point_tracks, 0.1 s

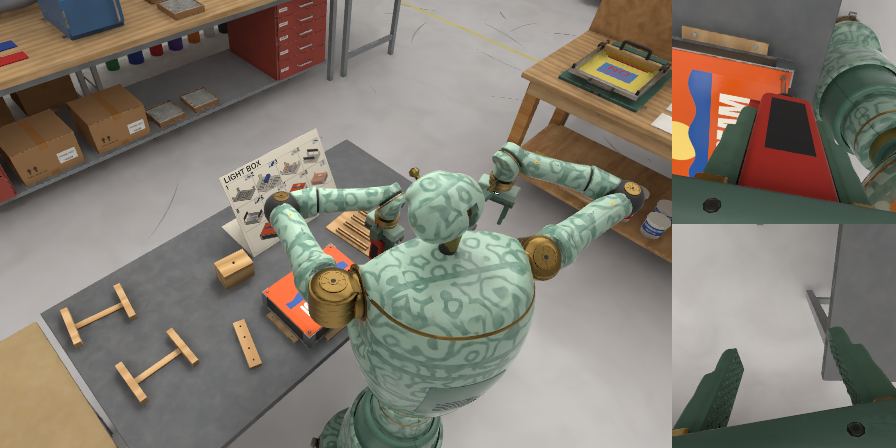R 449 -28 1419, -6 69 73, -86 -41 32, 66. L 131 76 1427, -7 69 72, 68 56 -47, 42. Base. Camera 1305, 5 -68 -73
0: (499.1, 183.5, 1.331)
1: (500.8, 219.6, 1.405)
2: (472.9, 207.9, 1.432)
10: (384.8, 220.6, 1.340)
11: (386.6, 254.7, 1.412)
12: (371.6, 242.5, 1.442)
base: (0.000, 0.000, 0.000)

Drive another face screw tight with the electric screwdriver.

0: (498.9, 183.3, 1.332)
1: (500.7, 219.5, 1.405)
2: (472.7, 207.8, 1.433)
10: (384.2, 222.0, 1.344)
11: (385.2, 254.6, 1.420)
12: (372.7, 244.4, 1.444)
